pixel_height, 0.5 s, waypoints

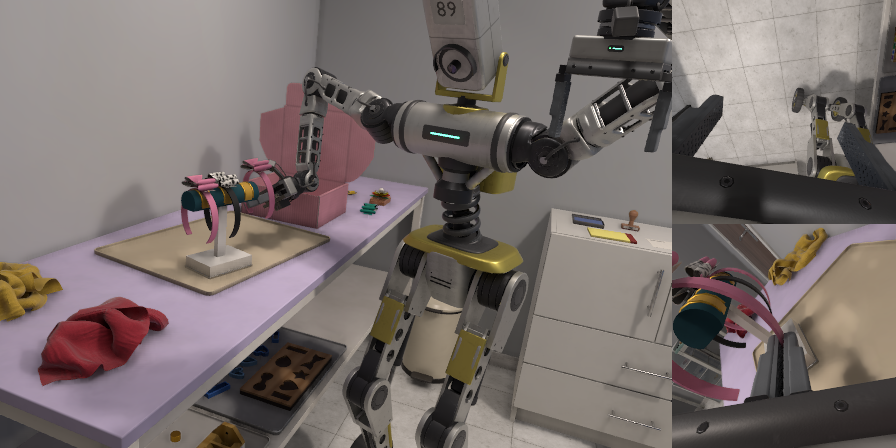R -194 372 1354, -65 19 -73, -57 51 64, 3. L 356 57 701, 0 100 0, -74 0 67, 110. Base. Camera 498, 3 29 96, 100 -9 0

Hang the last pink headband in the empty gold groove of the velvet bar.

R246205126498488514497 L600134441 B500500500
